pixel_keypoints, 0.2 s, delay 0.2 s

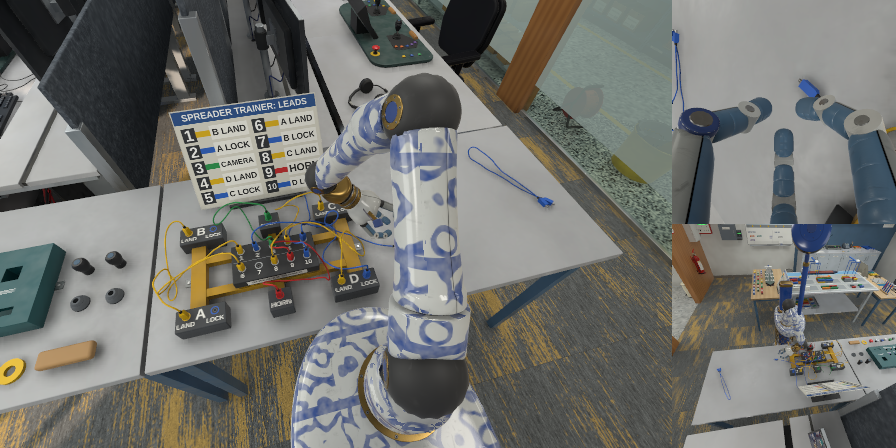R 145 2 822, 71 42 57, -71 41 58, 24, tips 0 -20 146, 17 10 147, -18 10 147. Base. Camera 1584, 0 -58 -81

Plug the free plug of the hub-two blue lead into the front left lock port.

R523492566555515564546523557t500499501i500501500m499500500 B500500500
